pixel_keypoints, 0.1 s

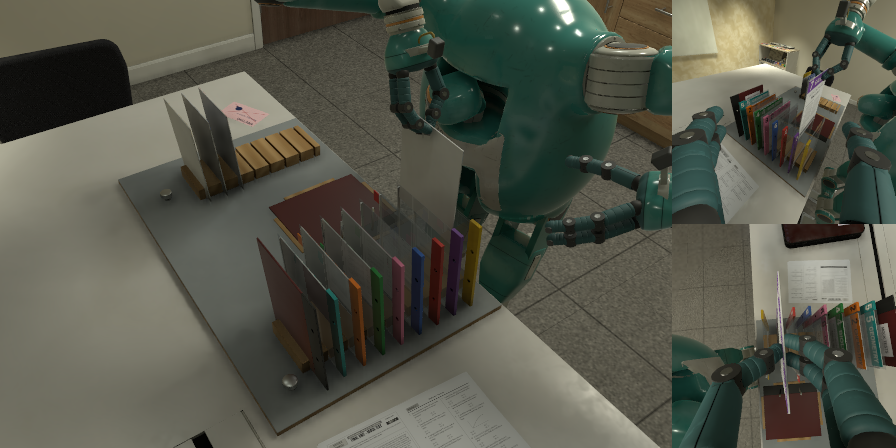R 143 -159 1000, 24 93 29, -86 34 -39, 0, tips 0 -7 144, 12 6 146, -12 6 146. L 315 -38 852, -87 -7 48, 39 -68 62, 126, tips 0 75 145, 12 -74 147, -12 -74 147. Base. Camera 947, 0 -74 -67

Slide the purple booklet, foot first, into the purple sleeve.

R568259523589365521580371521t500525484i500478488m500481489 L827463500
